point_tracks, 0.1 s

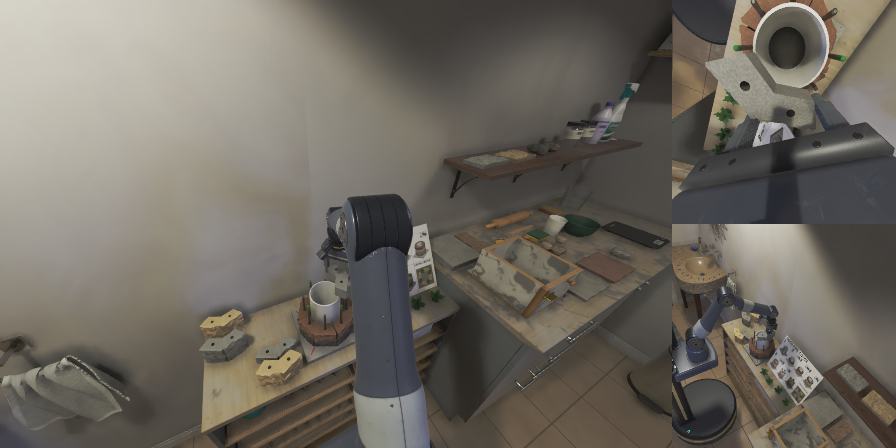R 10 169 803, -1 83 55, -93 -21 30, 78. Base. Camera 829, 0 -84 -54
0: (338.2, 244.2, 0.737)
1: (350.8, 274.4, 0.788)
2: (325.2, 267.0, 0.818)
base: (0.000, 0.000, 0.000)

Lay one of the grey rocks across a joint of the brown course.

0: (342.0, 243.7, 0.750)
1: (352.4, 271.8, 0.807)
2: (330.8, 267.7, 0.825)
